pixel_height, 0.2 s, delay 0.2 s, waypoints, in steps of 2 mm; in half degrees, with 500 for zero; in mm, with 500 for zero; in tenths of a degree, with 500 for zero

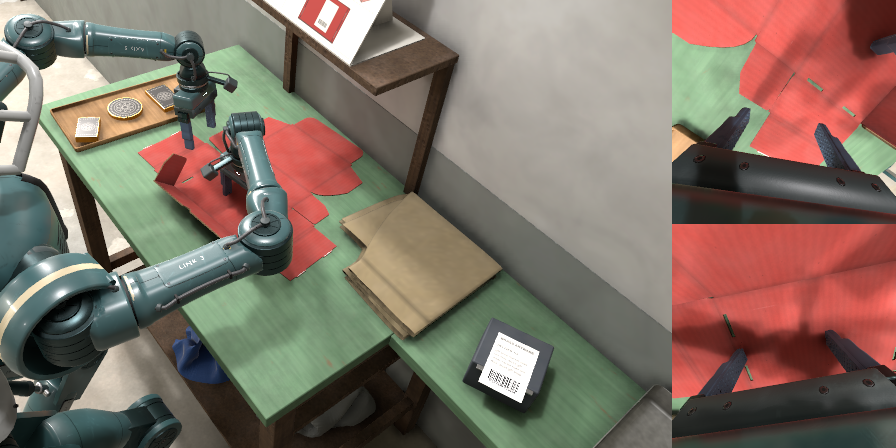R -92 965 952, 1 100 1, -76 0 65, 110. L -218 933 1141, 8 99 -10, -35 -7 -93, 90. Base. Camera 1780, 8 72 68, 99 -11 0

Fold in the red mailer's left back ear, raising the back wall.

R245207401499500501500 L199133420499500498500 B500500500
